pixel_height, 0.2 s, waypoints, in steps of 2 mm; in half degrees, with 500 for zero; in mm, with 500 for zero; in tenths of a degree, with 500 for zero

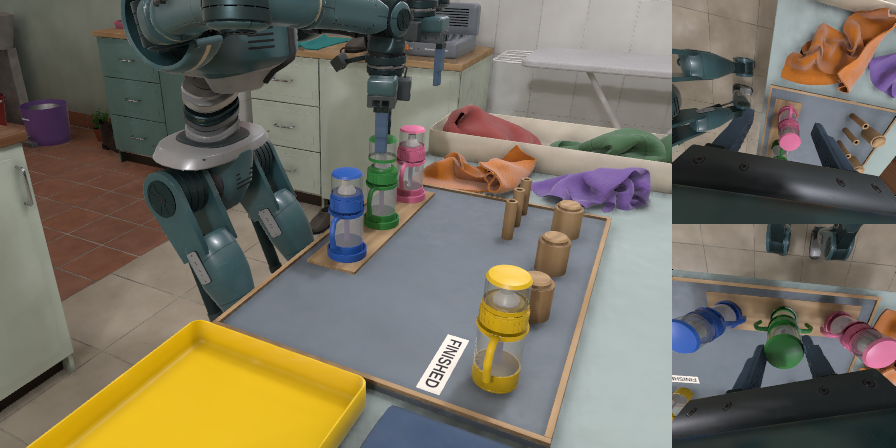R 82 314 994, -1 100 0, 18 0 98, 50. L 165 246 1209, 0 100 -1, 86 -1 -50, 80. Base. Camera 1291, 0 43 90, 100 0 0

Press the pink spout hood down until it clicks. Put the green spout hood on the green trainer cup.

R381149479500501499496 L415077522500500499500 B500500500
